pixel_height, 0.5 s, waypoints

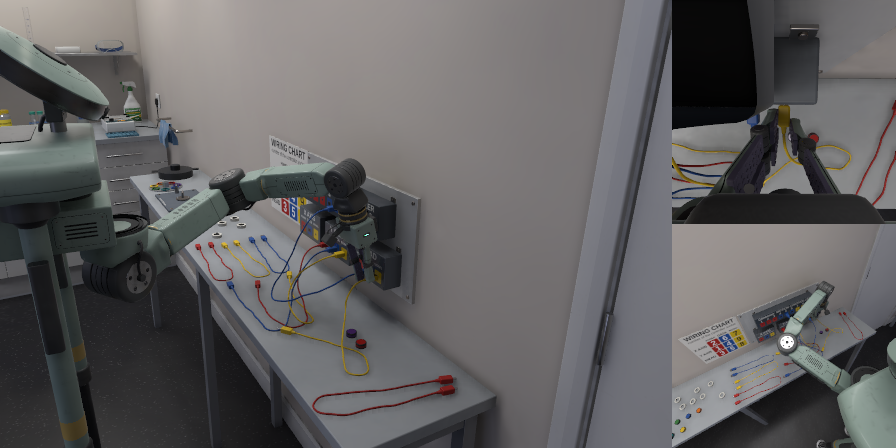R 76 537 1151, 22 97 13, 49 0 -87, 14. Base. Camera 678, 0 34 94, 100 -1 0

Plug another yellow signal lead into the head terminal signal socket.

R366272140500500499486 B500500500
